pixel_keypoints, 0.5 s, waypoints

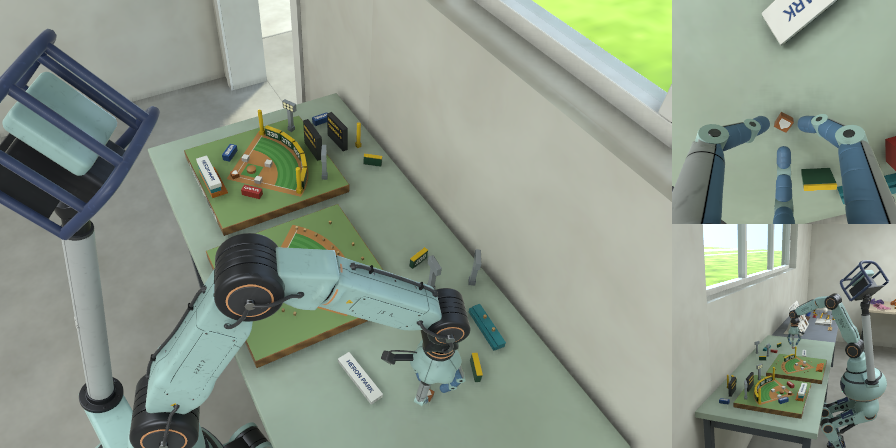R 189 327 1210, 1 67 74, 51 -64 58, 38, tips 0 -27 146, 23 13 146, -24 14 146. Base. Camera 1154, -1 -68 -74

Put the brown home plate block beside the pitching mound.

R598699509585763507598726510i500500500m500500500 B500500500
